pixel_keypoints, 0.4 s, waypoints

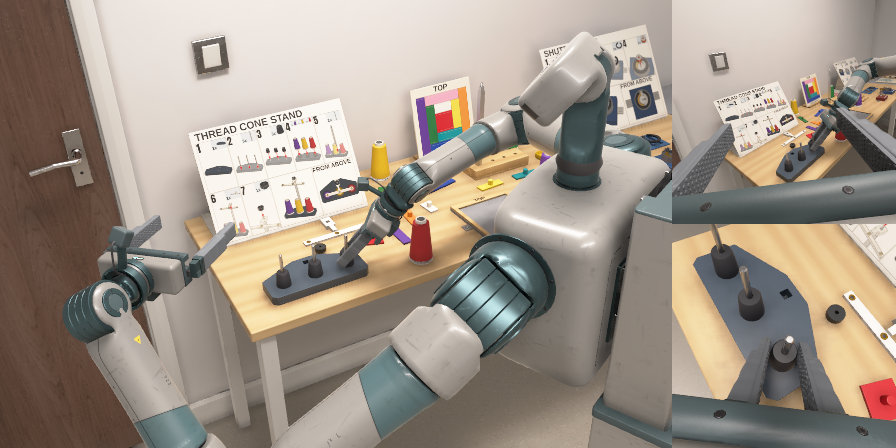R 22 75 1730, -54 63 56, 23 -53 82, 33. L -238 6 1209, 32 -43 84, 94 9 -32, 128. Base. Camera 1019, -6 -85 -52

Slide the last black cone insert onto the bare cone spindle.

R537500501505560497512534506 L317556500 B500500500
